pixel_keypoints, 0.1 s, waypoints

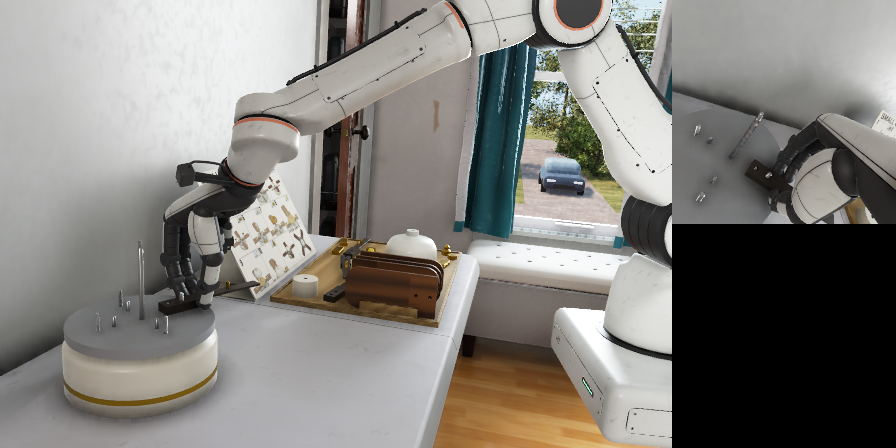R -215 103 904, -6 97 23, -72 -20 67, 19, tips 21 44 177, 33 84 177, 9 85 177, -15 61 80, -31 60 73. Base. Camera 432, 5 -97 -23

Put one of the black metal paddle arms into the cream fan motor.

R358484500363602506355596495t500510498i500495499m500496498r500500499l501499500 B500500500
